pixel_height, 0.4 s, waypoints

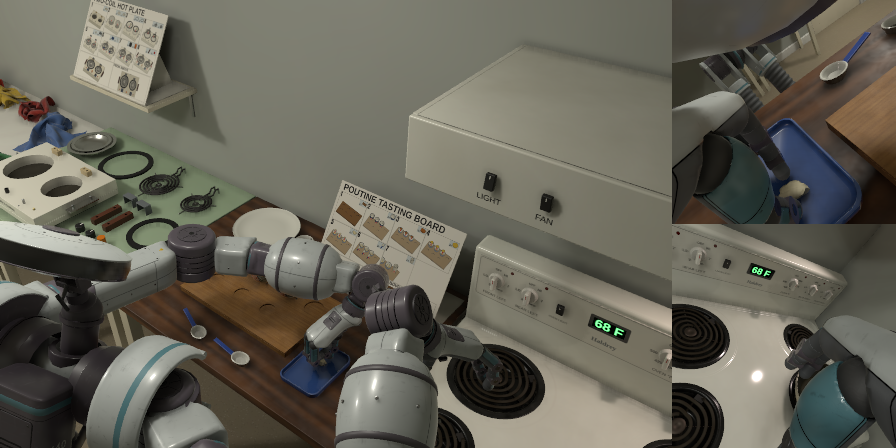R 200 921 784, 0 100 -1, 97 0 25, 119, tips 21 -14 152, 30 130 154, 6 130 155. L -45 1216 1122, -7 99 9, 80 0 61, 11, tips 22 -36 154, 23 -80 155, 9 -55 93. Camera 1248, 0 58 81, 100 1 0

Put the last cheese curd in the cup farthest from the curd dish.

R448382327t500500500 L321358025500501500501t500500500i500500500m500500500
